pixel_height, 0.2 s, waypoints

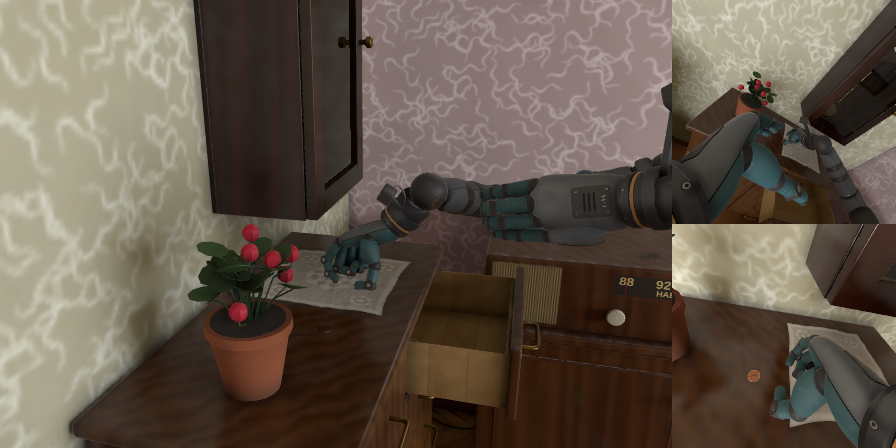R 8 440 946, -25 92 -31, -81 -2 59, 20, tips 17 22 107, 17 71 108, 6 44 74, -10 40 66, -21 39 60. L 246 213 725, -8 32 94, 99 -3 10, 96, tips 15 12 123, 21 -106 124, 4 -106 125, -13 -107 122, -28 -104 102. Camera 649, -1 32 95, 100 2 0

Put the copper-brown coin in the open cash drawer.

R334297202500497497501t500499500i499501500m500500500r500500500l500500500 L532195436500500500500
